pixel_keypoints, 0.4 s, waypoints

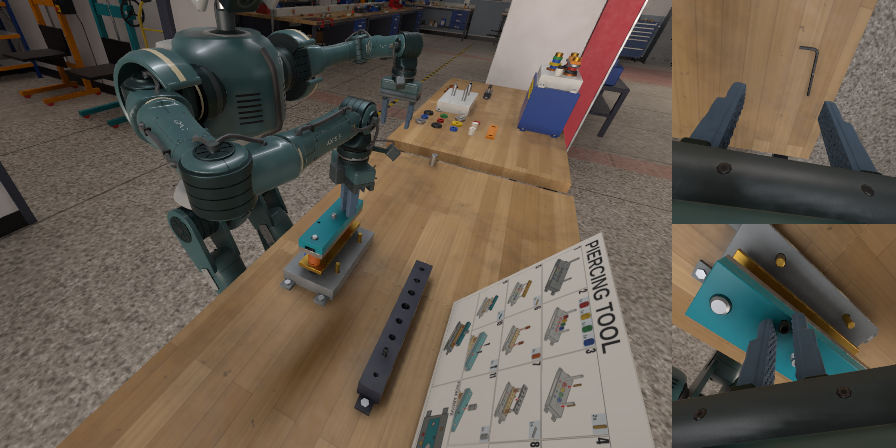R 27 -36 728, -6 79 61, 43 57 -70, 16. L 182 -314 995, -6 79 61, -88 -33 33, 65. Base. Camera 549, 6 -79 -61

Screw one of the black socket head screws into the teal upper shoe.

R516402500509472491514478509 L565285500546343499569351502 B500500500
